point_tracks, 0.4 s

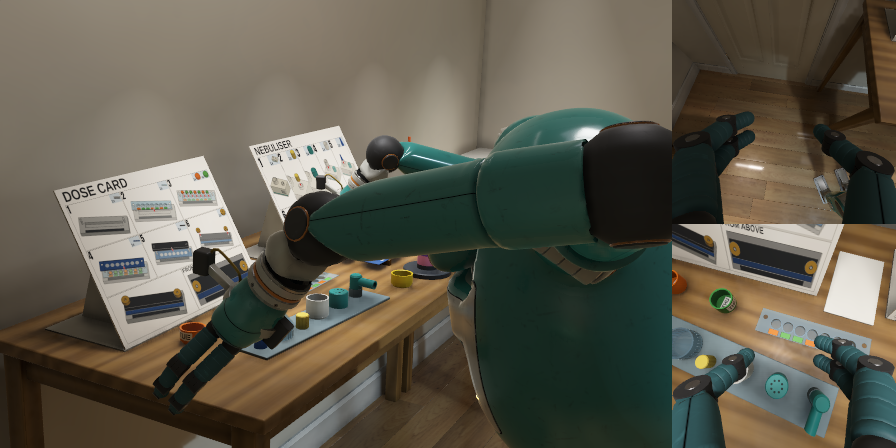R -35 50 1726, -55 78 31, 17 -26 95, 65, tips 0 -42 145, 12 41 147, -12 41 146. L -151 165 926, -59 69 43, 40 -22 89, 65, tips 0 42 146, 12 -40 147, -12 -40 147. Base. Camera 602, 3 -97 -25
0: (350.8, 200.6, 1.688)
1: (313.4, 254.6, 1.685)
2: (321.4, 242.0, 1.766)
3: (0.000, -0.042, 0.145)
4: (0.012, 0.041, 0.147)
5: (-0.012, 0.041, 0.146)
10: (254.9, 305.6, 0.875)
11: (214.0, 363.7, 0.964)
12: (170.8, 394.1, 0.889)
13: (0.000, 0.042, 0.146)
14: (0.012, -0.040, 0.147)
15: (-0.012, -0.040, 0.147)
base: (0.000, 0.000, 0.000)

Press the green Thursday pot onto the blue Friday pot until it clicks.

0: (312.6, 212.8, 1.653)
1: (277.6, 270.0, 1.634)
2: (277.2, 256.1, 1.716)
5: (-0.012, 0.042, 0.146)
10: (255.0, 305.5, 0.875)
11: (214.1, 363.5, 0.964)
12: (170.7, 394.0, 0.888)
14: (0.012, -0.042, 0.147)
15: (-0.012, -0.041, 0.147)
